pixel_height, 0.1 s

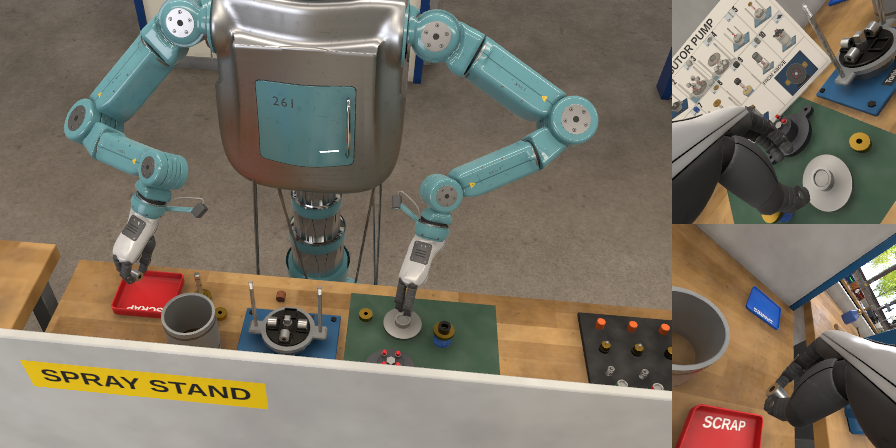R -381 1039 891, -15 99 9, -53 0 -85, 6, tips 16 33 124, 16 63 125, 7 45 63. L 153 1095 879, 0 100 0, 35 0 94, 44, tips 15 -18 124, 24 -76 126, 6 -76 125. Base. Camera 1190, 0 71 70, 100 -1 0

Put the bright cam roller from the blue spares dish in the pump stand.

R147271150500485500494t501509497i501491497m500500500 L407301078500500500501t500500500i500500500m500500500 B500500500
